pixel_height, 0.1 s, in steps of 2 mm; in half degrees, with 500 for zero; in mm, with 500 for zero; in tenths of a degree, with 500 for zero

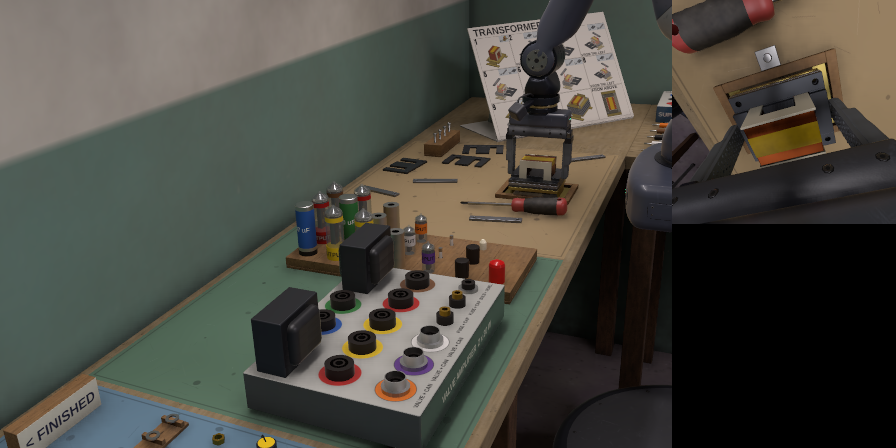R 374 478 1432, -1 100 0, -89 -1 46, 95. Base. Camera 1329, -2 37 93, 100 7 0

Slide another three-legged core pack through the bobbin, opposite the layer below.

R537169425500500500515 B500500500
